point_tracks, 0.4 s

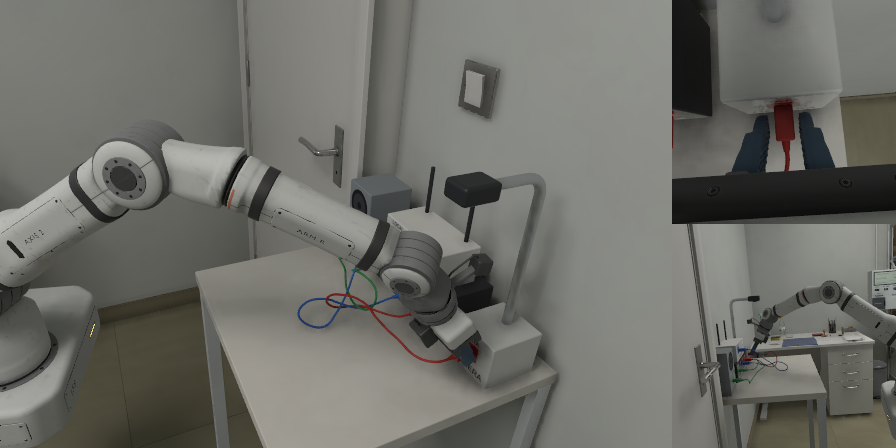R 196 199 796, 43 66 62, 43 45 -78, 26. Camera 605, 4 -87 -48
0: (435.2, 306.8, 0.722)
1: (450.0, 339.7, 0.814)
2: (468.3, 358.6, 0.777)

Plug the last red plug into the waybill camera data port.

0: (433.6, 305.8, 0.718)
1: (447.0, 337.2, 0.814)
2: (468.6, 359.6, 0.771)
